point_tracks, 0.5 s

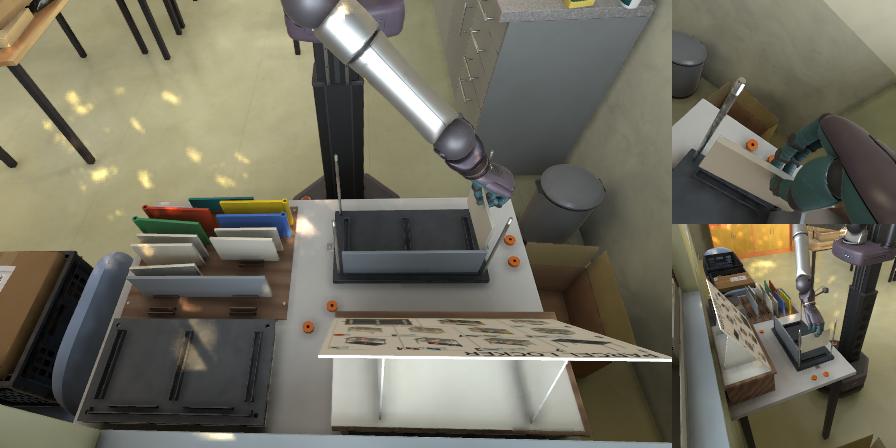R 346 -55 903, 6 57 82, 100 -1 -6, 3, tips 14 37 124, 23 54 125, 6 55 125, -10 42 56, -22 42 51. Base. Camera 917, -6 -57 -82
0: (499.4, 163.2, 0.804)
1: (479.4, 199.3, 0.904)
2: (489.6, 199.2, 0.902)
3: (0.014, 0.037, 0.124)
4: (0.023, 0.054, 0.125)
5: (0.006, 0.055, 0.125)
6: (-0.010, 0.042, 0.056)
7: (-0.022, 0.042, 0.051)
base: (0.000, 0.000, 0.000)

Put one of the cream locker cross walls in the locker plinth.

0: (492.4, 179.8, 0.848)
1: (474.8, 212.6, 0.947)
2: (483.2, 212.5, 0.945)
3: (0.016, 0.050, 0.120)
4: (0.022, 0.047, 0.123)
5: (0.006, 0.050, 0.122)
6: (-0.011, 0.042, 0.056)
7: (-0.021, 0.042, 0.051)
